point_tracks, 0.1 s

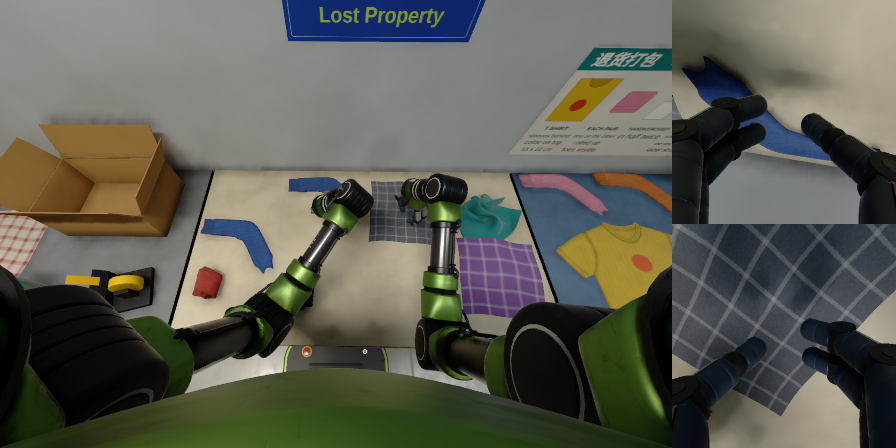R 232 -35 864, 6 43 90, 59 71 -38, 25, tips 0 -22 146, 12 20 147, -12 21 147. L -18 -44 868, 5 5 100, -100 7 5, 25, tips 0 21 146, 12 -21 147, -12 -20 147. Base. Head 0 62. Camera 1622, 0 -47 -88
0: (414.3, 192.8, 0.756)
1: (401.8, 207.5, 0.873)
2: (411.4, 217.2, 0.856)
3: (0.000, -0.022, 0.146)
4: (0.012, 0.020, 0.147)
5: (-0.012, 0.021, 0.147)
10: (326.6, 205.3, 0.749)
11: (322.7, 210.0, 0.869)
12: (336.4, 209.0, 0.867)
13: (0.000, 0.021, 0.146)
14: (0.012, -0.021, 0.147)
15: (-0.012, -0.020, 0.147)
base: (0.000, 0.000, 0.000)
head: (0.000, 1.084)

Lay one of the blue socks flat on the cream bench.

0: (403.3, 190.6, 0.760)
1: (392.2, 205.8, 0.877)
2: (401.7, 215.5, 0.860)
10: (314.6, 193.1, 0.765)
11: (311.8, 201.9, 0.884)
12: (325.3, 201.0, 0.883)
15: (-0.012, -0.021, 0.147)
head: (0.003, 1.083)
